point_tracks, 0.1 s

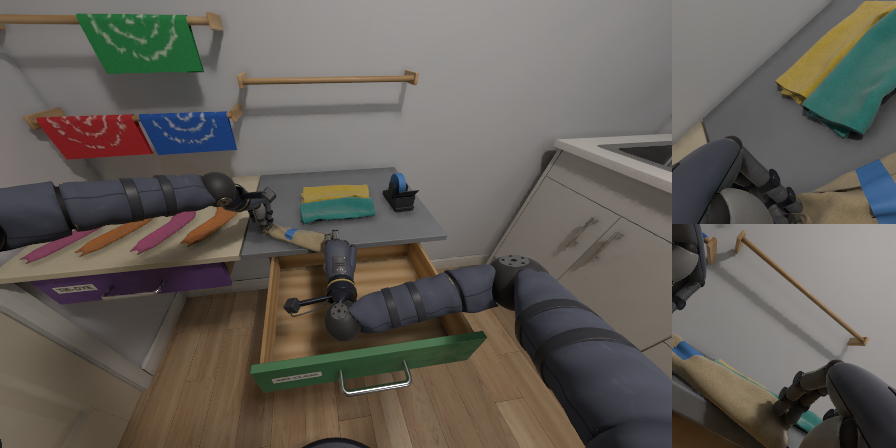R -13 73 618, -7 -3 100, 1 -100 -3, 40, tips 15 19 124, 24 74 125, 6 74 126, -10 40 66, -21 39 59. L -205 0 676, 8 73 67, -13 68 -72, 0, tips 15 -39 125, 22 -51 126, 4 -51 125, -13 -60 121, -28 -49 109. Base. Head 0 39. Camera 1255, 0 -78 -63
0: (332.8, 257.5, 0.498)
1: (330.2, 260.2, 0.619)
2: (330.4, 238.6, 0.617)
3: (0.015, 0.019, 0.124)
4: (0.024, 0.074, 0.125)
5: (0.006, 0.074, 0.126)
6: (-0.010, 0.040, 0.066)
7: (-0.021, 0.039, 0.059)
10: (254.1, 189.9, 0.595)
11: (265.7, 225.4, 0.669)
12: (268.0, 220.9, 0.683)
13: (0.015, -0.039, 0.125)
14: (0.022, -0.051, 0.126)
15: (0.004, -0.051, 0.125)
16: (-0.013, -0.060, 0.121)
17: (-0.028, -0.049, 0.109)
base: (0.000, 0.000, 0.000)
head: (-0.001, 0.681)

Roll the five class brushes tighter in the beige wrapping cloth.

0: (332.8, 257.4, 0.498)
1: (330.2, 260.2, 0.619)
2: (330.3, 238.6, 0.617)
6: (-0.010, 0.040, 0.065)
7: (-0.022, 0.039, 0.059)
10: (254.1, 190.1, 0.595)
11: (265.8, 225.5, 0.669)
12: (268.1, 221.0, 0.683)
13: (0.016, -0.055, 0.120)
14: (0.020, -0.041, 0.122)
15: (0.005, -0.047, 0.123)
16: (-0.013, -0.061, 0.121)
